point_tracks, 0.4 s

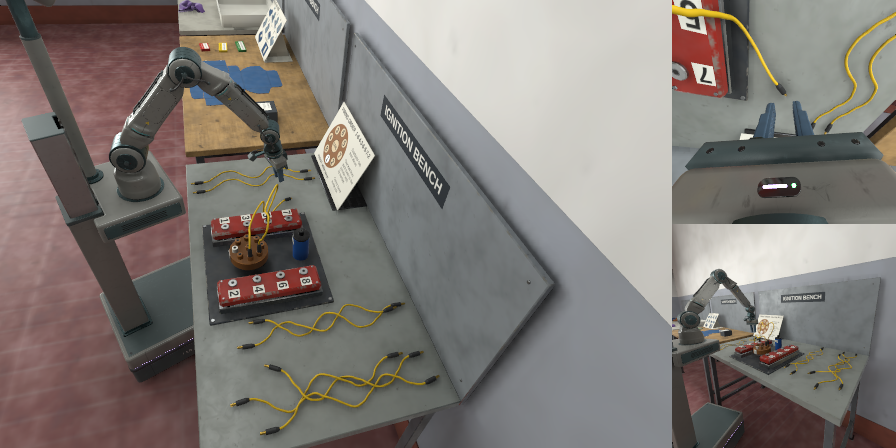R -230 -192 1667, 4 63 77, -54 -63 55, 24. Base. Camera 1210, 9 -70 -71
0: (273.4, 152.9, 1.574)
1: (280.7, 178.7, 1.654)
2: (275.6, 172.5, 1.679)
base: (0.000, 0.000, 0.000)

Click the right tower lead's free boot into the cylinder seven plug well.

0: (280.7, 168.4, 1.620)
1: (290.4, 188.9, 1.714)
2: (282.3, 184.3, 1.730)
